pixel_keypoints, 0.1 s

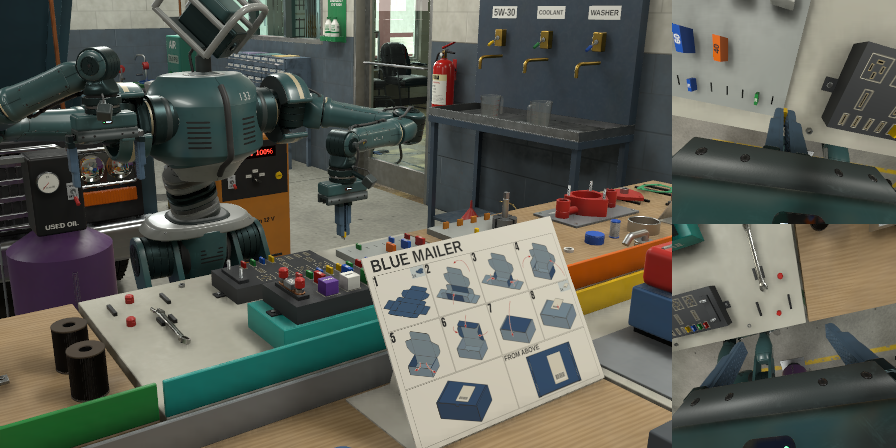R -430 -90 1352, 0 96 28, -84 16 -52, 110. L 17 15 1694, 1 96 29, -84 17 -52, 4. Base. Camera 1431, 0 -96 -29

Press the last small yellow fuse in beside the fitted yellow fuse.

R268334500 L488437484485513485491511483 B500500500
